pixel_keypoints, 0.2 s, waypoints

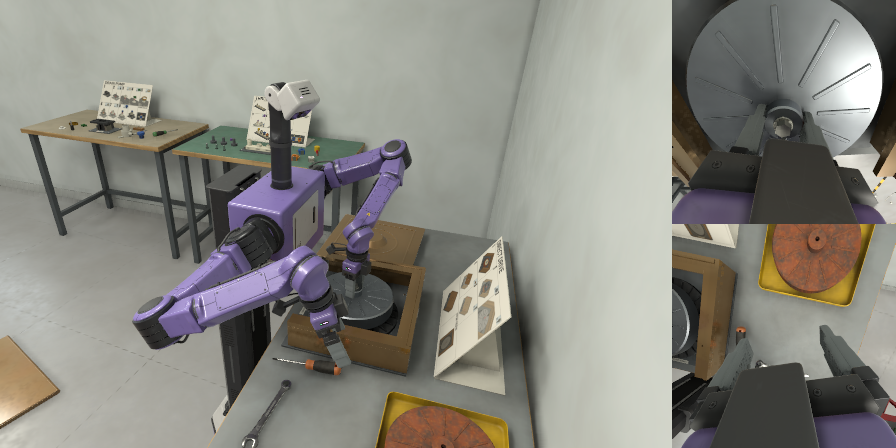R 9 258 934, 34 81 48, 10 48 -87, 94. L 61 212 1398, -3 88 47, -53 38 -76, 48. Base. Camera 941, 3 -88 -47

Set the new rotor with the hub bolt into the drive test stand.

R482615500499647500505704500 L520550502513604505522590499 B500500500
